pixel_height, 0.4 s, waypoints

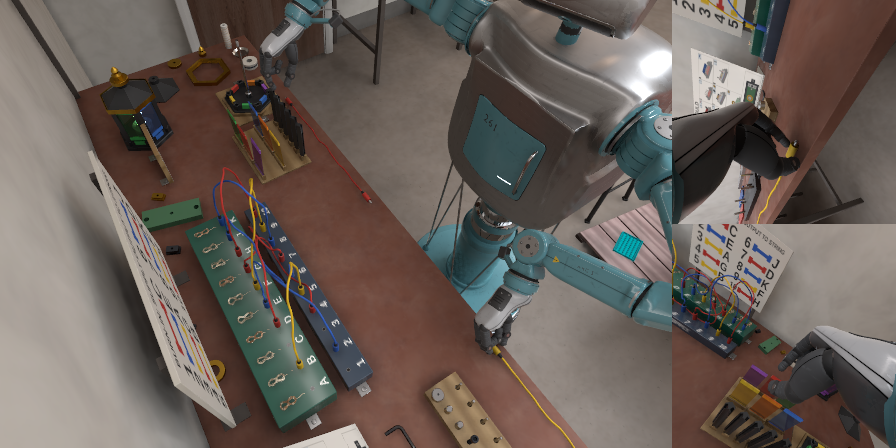R -141 644 831, -5 97 -22, -84 -16 -51, 9, tips 15 30 124, 15 65 125, 6 43 74. L 315 873 283, 23 87 -45, 86 3 50, 10, tips 15 -29 124, 16 -64 125, 6 -44 75. Base. Camera 890, -1 83 56, 100 2 0

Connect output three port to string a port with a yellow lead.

R279082246500500500501t500500500i499500500m500500500 L494345012500500500495t500496500i500504500m500500500 B500500500
